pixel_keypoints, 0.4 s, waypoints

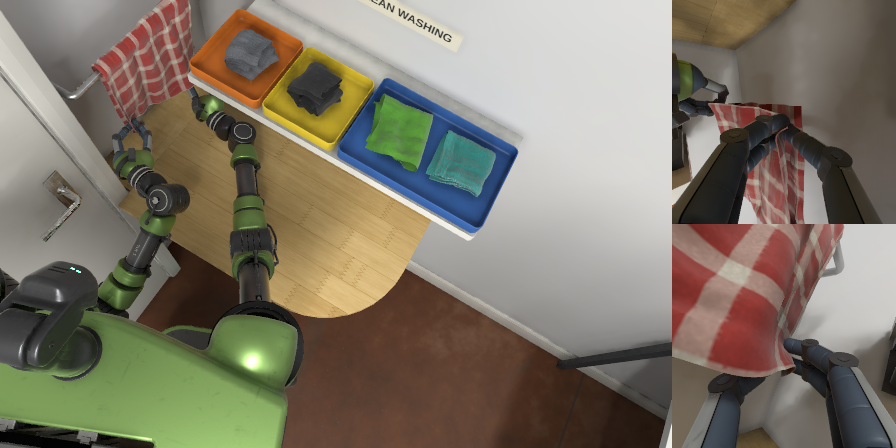R -379 -433 1283, -24 -96 -17, 94 -19 -28, 0, tips 0 -5 142, 12 8 145, -12 6 145. L -505 -240 1178, -23 -85 47, -95 9 -30, 0, tips 0 5 147, 12 -4 148, -12 -5 148. Base. Camera 1284, 11 -36 -93

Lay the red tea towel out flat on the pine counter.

R379330496362266499368263498t500508497i500491496m500492497 L302417497299361500308359499t500481490i500515493m500515493 B500500500
